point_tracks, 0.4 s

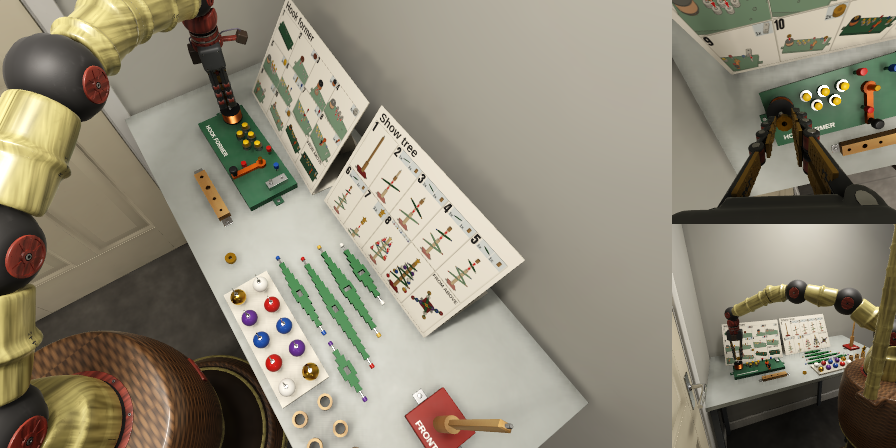R -298 -343 1035, -1 46 89, 32 84 -44, 24. Base. Camera 877, 1 -46 -89
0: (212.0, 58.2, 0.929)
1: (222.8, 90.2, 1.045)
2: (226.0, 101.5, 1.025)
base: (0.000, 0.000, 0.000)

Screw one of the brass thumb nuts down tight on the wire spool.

0: (213.3, 57.6, 0.935)
1: (224.9, 92.2, 1.046)
2: (226.3, 97.3, 1.038)
